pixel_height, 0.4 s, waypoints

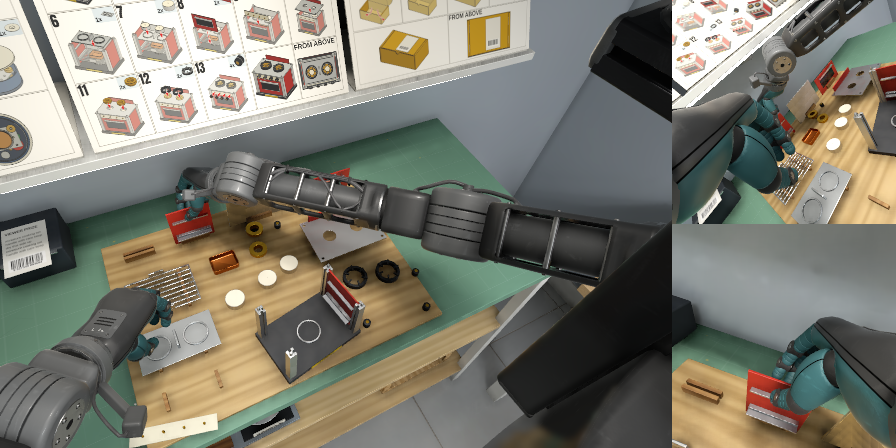R -240 699 560, -37 92 -12, -46 -7 89, 10, tips 15 34 124, 24 59 125, 6 60 125, -10 40 66. L -201 588 253, 4 96 26, -12 26 -96, 15, tips 15 -32 124, 24 -62 125, 7 -62 125, -10 -40 66. Base. Camera 798, 7 79 61, 100 -9 0

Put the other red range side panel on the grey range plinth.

R186209099500500500490t500506500i500491500m500492500r500500500 L154330210500500500501t500500500i500501500m500500500r500500500 B500500500
